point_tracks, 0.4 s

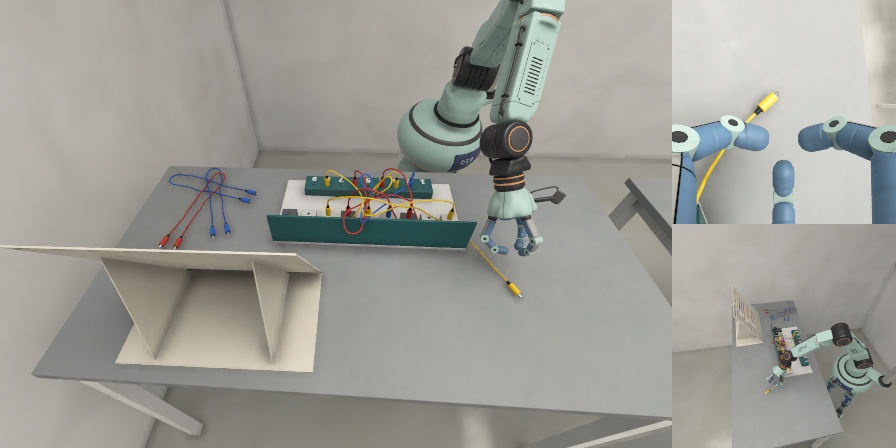R 405 65 716, 21 95 22, -71 31 -63, 26, tips 0 -22 132, 18 11 132, -18 10 132. Base. Camera 688, -2 -67 -74
0: (509.6, 200.5, 0.689)
1: (517.9, 248.2, 0.731)
2: (510.6, 255.7, 0.701)
3: (0.000, -0.022, 0.132)
4: (0.018, 0.011, 0.132)
5: (-0.018, 0.010, 0.132)
base: (0.000, 0.000, 0.000)

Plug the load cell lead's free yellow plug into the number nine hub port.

0: (505.8, 216.4, 0.719)
1: (514.1, 261.1, 0.762)
2: (508.4, 269.2, 0.730)
5: (-0.019, 0.010, 0.133)
